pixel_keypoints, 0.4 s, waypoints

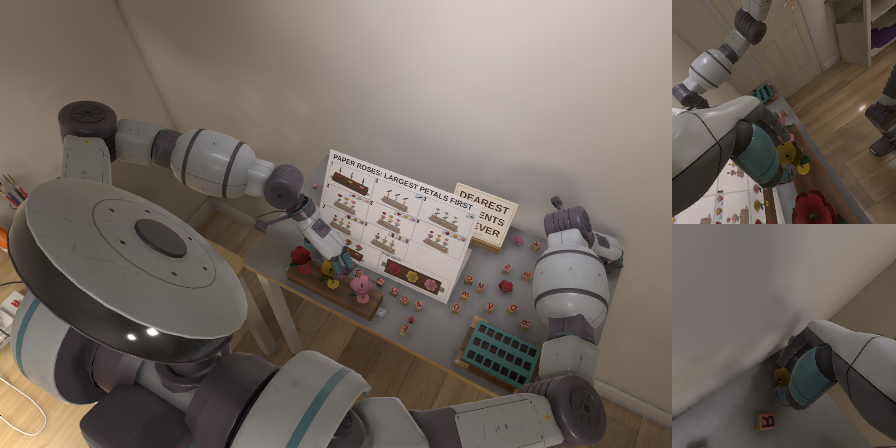R 678 113 1288, 11 56 82, 99 1 -14, 38, tips 22 29 154, 34 87 155, 9 87 155. L -16 107 1227, 10 58 81, -80 -43 41, 42, tips 21 -26 153, 33 -89 155, 9 -90 155. Base. Camera 1200, -8 -56 -82

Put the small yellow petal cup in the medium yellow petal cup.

R764525500740560499758561500t500504500i500497500m500497500 L487522500482551501504570499t500503500i500498500m500498500 B500500500
